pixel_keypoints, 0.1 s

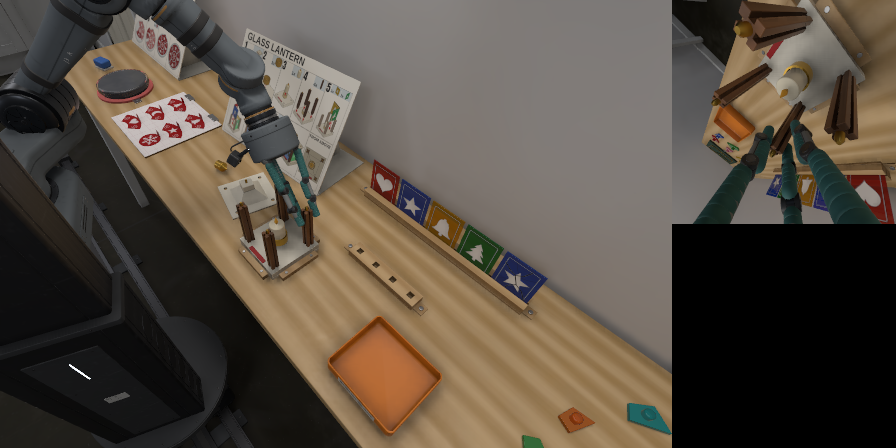R -67 -20 777, 36 87 34, -54 -10 84, 31. Base. Camera 1490, 2 -65 -76

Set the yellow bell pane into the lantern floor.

R442398489 B500500500
